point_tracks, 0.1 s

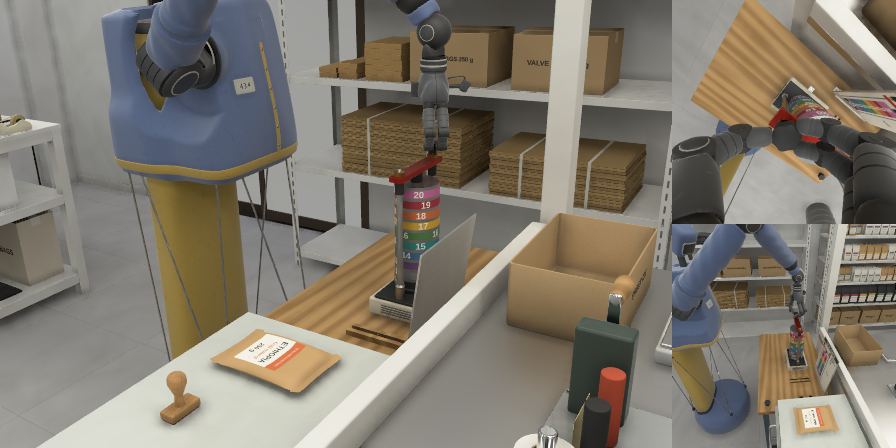R 225 -179 1616, 3 93 36, 1 36 -93, 24, tips 0 -24 158, 15 23 160, -15 22 160. Base. Camera 1556, -4 -93 -36
0: (431.9, 95.3, 1.573)
1: (429.7, 144.1, 1.636)
2: (432.4, 148.9, 1.595)
3: (0.000, -0.024, 0.158)
4: (0.015, 0.023, 0.160)
5: (-0.015, 0.022, 0.160)
base: (0.000, 0.000, 0.000)

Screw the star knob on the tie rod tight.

0: (432.2, 95.3, 1.572)
1: (433.0, 145.1, 1.627)
2: (429.4, 148.1, 1.602)
3: (0.000, -0.016, 0.153)
4: (0.015, 0.012, 0.156)
5: (-0.015, 0.012, 0.156)
